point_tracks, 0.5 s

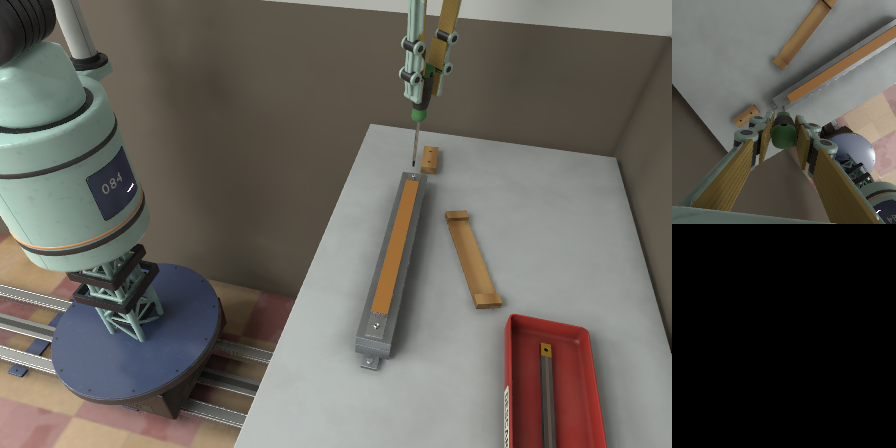R 148 -236 777, 0 73 68, -83 38 -41, 32. Camera 600, -1 -73 -68
0: (433.9, 6.8, 0.695)
1: (435.0, 78.1, 0.787)
2: (411.6, 86.0, 0.766)

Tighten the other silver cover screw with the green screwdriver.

0: (434.8, 17.7, 0.700)
1: (428.8, 89.7, 0.786)
2: (419.8, 92.8, 0.778)
